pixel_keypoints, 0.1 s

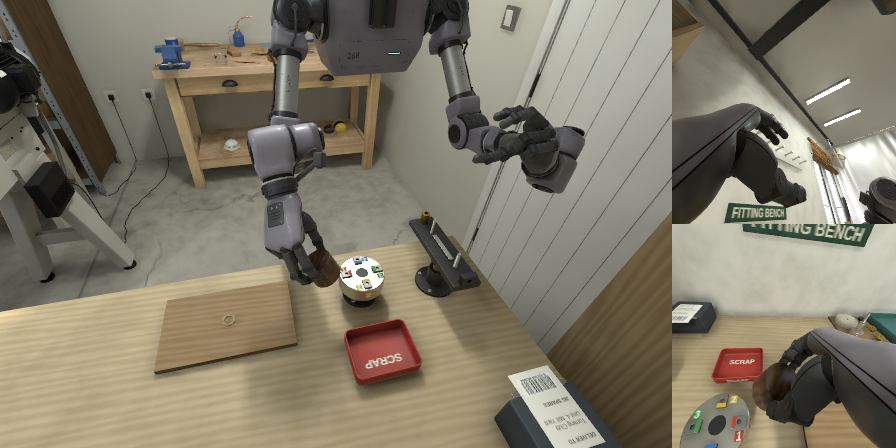R -35 71 606, 45 69 57, -17 69 -71, 50, tips 14 14 124, 23 79 125, 5 79 125, -12 43 56, -28 40 51. L 268 -144 562, -96 16 -23, -10 56 82, 69, tips 15 -4 125, 24 -89 125, 5 -89 125, -11 -40 66, -27 -38 59. Base. Camera 600, 2 -76 -65

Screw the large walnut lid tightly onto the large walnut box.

R427493512453548514444581532t503532492i499483497m500484496r500500500l500500500 L710363500641404504668340496t500500500i500500500m500500500r500500499l500500500 B500500500
